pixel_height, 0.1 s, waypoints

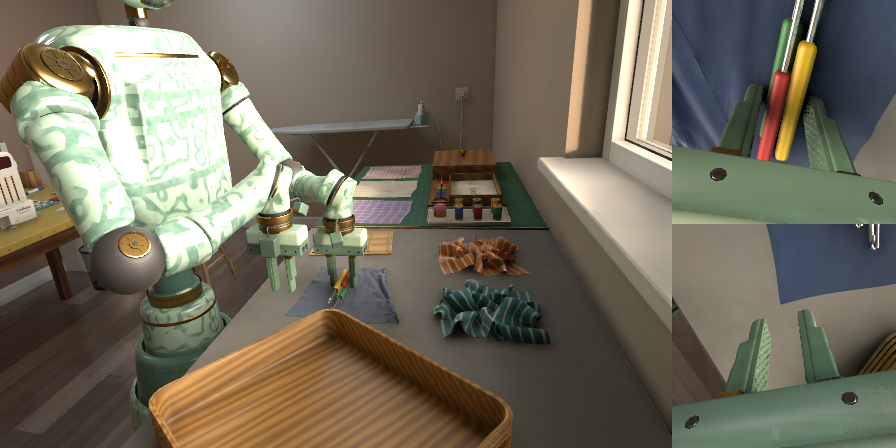R -136 385 776, 0 100 0, 95 0 -30, 24. L -19 438 878, -1 100 0, -96 -1 29, 34. Base. Camera 454, -3 33 95, 100 8 0

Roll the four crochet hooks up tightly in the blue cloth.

R282283069500499499500 L343280016500499500504 B500500500
